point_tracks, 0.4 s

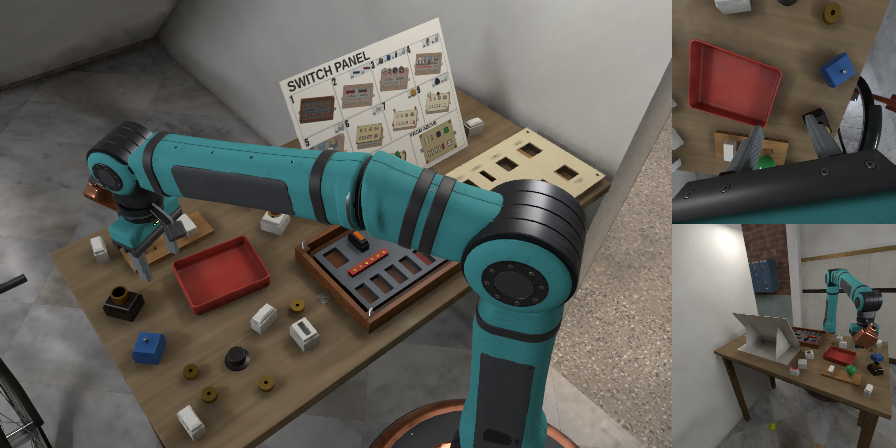R -300 61 988, -2 69 73, -47 63 -61, 59. Base. Camera 1710, 2 -69 -72
0: (142.3, 209.0, 0.901)
1: (173.2, 243.6, 1.013)
2: (142.4, 274.8, 0.964)
base: (0.000, 0.000, 0.000)

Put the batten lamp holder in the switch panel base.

0: (142.3, 209.0, 0.901)
1: (173.2, 243.7, 1.012)
2: (142.4, 274.9, 0.964)
base: (0.039, 0.072, -0.043)
